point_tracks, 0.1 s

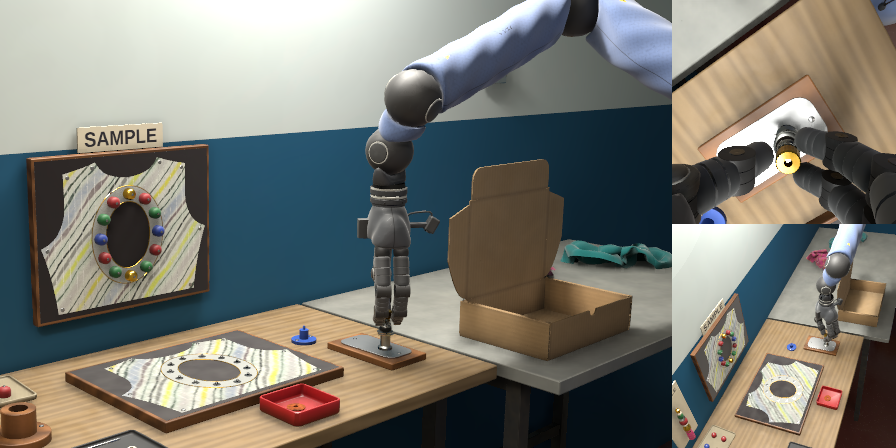R 83 141 1612, -1 98 19, 12 19 -97, 15, tips 0 -20 177, 15 18 178, -15 19 178. Camera 526, 2 -98 -19
0: (386.8, 237.2, 1.589)
1: (383.5, 305.4, 1.630)
2: (387.2, 311.3, 1.595)
3: (0.000, -0.020, 0.177)
4: (0.015, 0.018, 0.178)
5: (-0.015, 0.019, 0.178)

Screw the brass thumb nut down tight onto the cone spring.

0: (386.2, 236.8, 1.588)
1: (378.2, 305.3, 1.627)
2: (391.1, 310.6, 1.597)
3: (0.000, -0.021, 0.177)
4: (0.015, 0.019, 0.178)
